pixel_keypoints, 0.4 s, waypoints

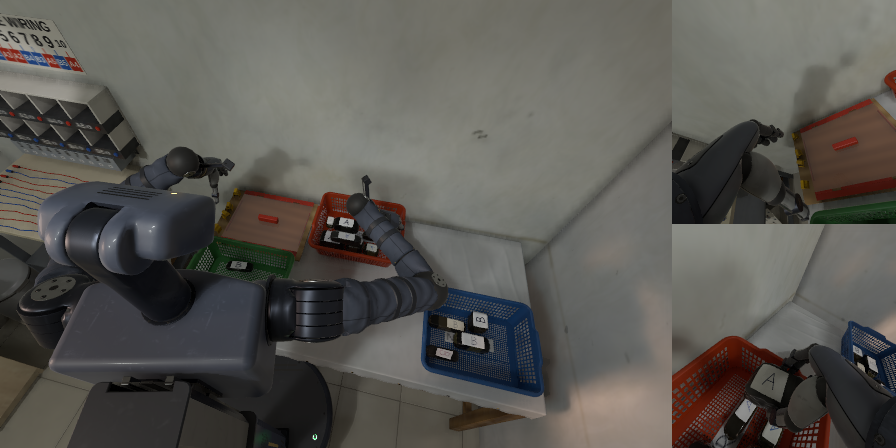R 173 11 1111, 1 36 93, 99 9 -5, 51, tips 15 12 124, 23 78 125, 6 78 125, -10 43 56, -22 41 51. L -364 -120 993, -2 60 80, 1 80 -60, 96, tips 15 12 123, 21 -106 124, 4 -106 125, -13 -107 122, -28 -104 102. Base. Camera 1780, 2 -60 -80

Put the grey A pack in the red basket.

R543497544532514541547518538t501518498i500492499m499489498r500499500l501499501 L372398500380463500388423500 B500500500
